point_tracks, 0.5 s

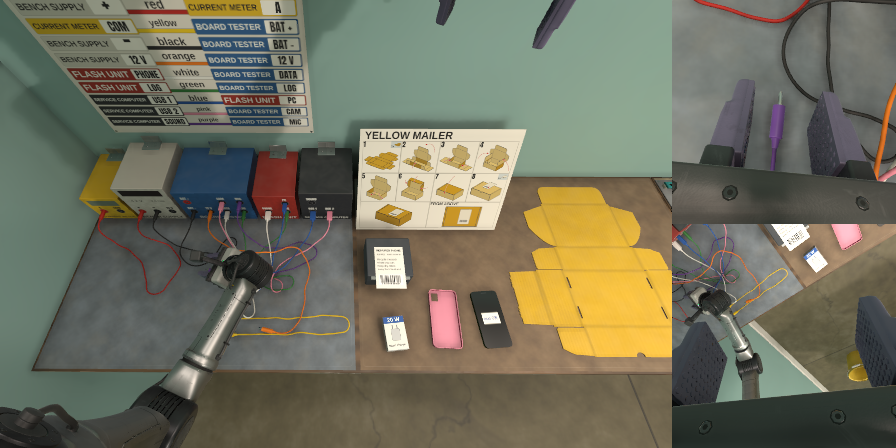R 172 -224 328, 0 48 88, 90 38 -21, 94. L -338 116 820, -81 4 58, 29 -84 46, 41. Base. Camera 823, 0 -48 -88
0: (569.1, -160.9, 0.223)
1: (442.6, 3.5, 0.340)
2: (549.3, 28.3, 0.317)
10: (237.5, 267.9, 0.750)
11: (215.2, 256.0, 0.834)
12: (204.4, 276.2, 0.806)
base: (0.000, 0.000, 0.000)

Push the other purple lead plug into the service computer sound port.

0: (568.9, -160.5, 0.223)
1: (442.6, 3.7, 0.340)
2: (549.2, 28.5, 0.317)
10: (240.0, 272.1, 0.771)
11: (216.6, 262.6, 0.851)
12: (209.3, 276.2, 0.832)
